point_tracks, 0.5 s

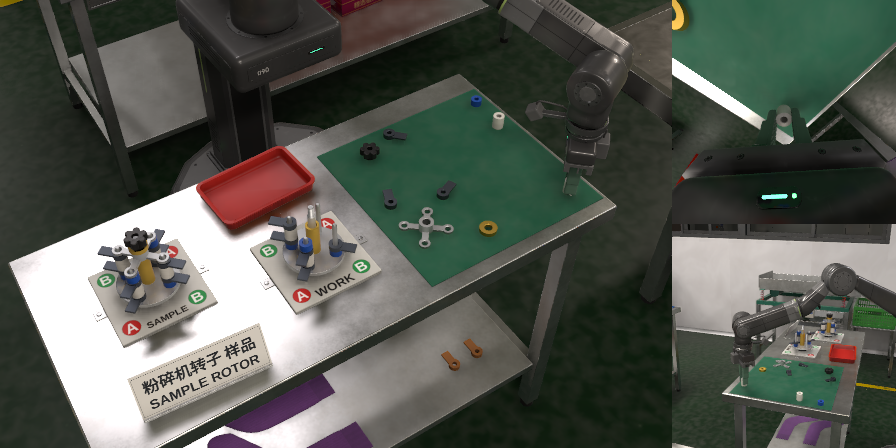R 422 -75 1491, 3 68 74, 25 -72 65, 20. Base. Camera 1802, -3 -68 -73
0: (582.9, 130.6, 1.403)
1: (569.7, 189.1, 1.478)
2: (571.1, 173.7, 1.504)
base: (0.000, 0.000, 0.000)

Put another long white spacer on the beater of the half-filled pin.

0: (529.3, 124.4, 1.345)
1: (518.6, 184.4, 1.422)
2: (520.6, 170.8, 1.444)
